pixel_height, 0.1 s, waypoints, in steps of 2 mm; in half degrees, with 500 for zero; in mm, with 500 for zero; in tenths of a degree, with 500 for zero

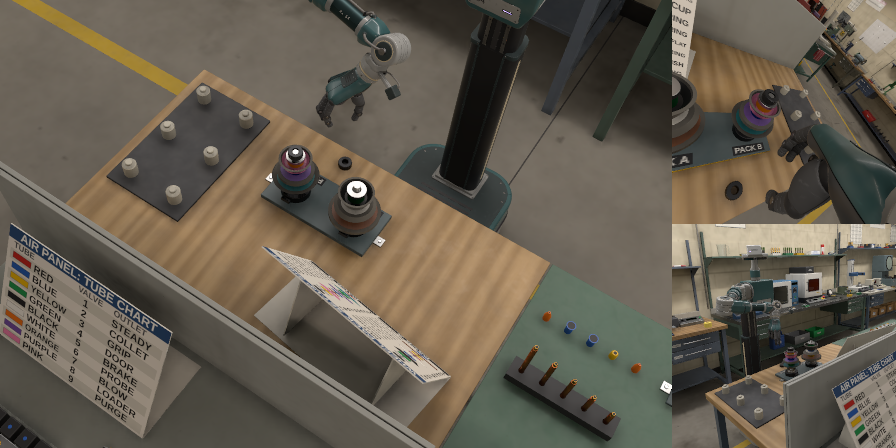R 68 1483 1205, -1 100 -1, -98 -2 -21, 47, tips 16 15 125, 24 78 126, 6 78 125, -10 40 66, -22 39 60. Base. Camera 2506, 3 85 52, 100 -4 0

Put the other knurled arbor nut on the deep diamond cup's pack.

R344124502500480500500t500500500i500500500m500500500r500500500l501500499 B500500500
